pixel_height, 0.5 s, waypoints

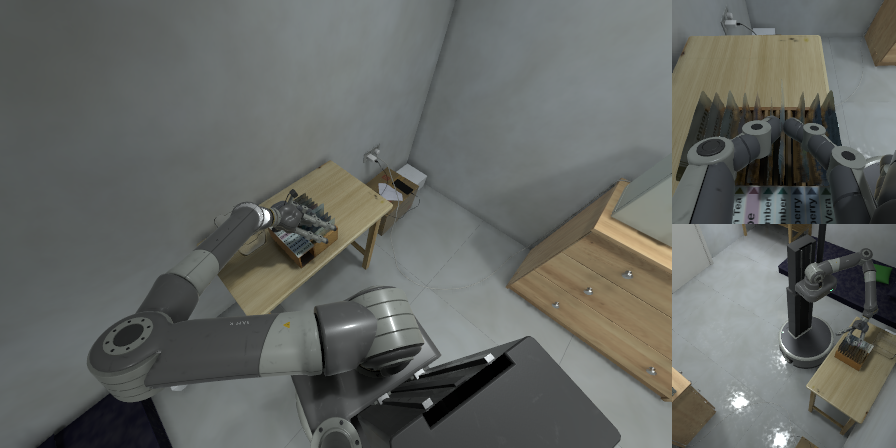R -100 751 573, 56 62 55, 67 5 -74, 0, tips 0 -13 177, 30 117 163, 0 9 180, -30 118 162. Base. Head -28 55. Camera 935, 0 82 57, 100 0 0

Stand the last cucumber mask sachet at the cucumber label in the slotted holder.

R309213185500500500513t500493499i500508493m500508498r500507495 B500500500 E500500
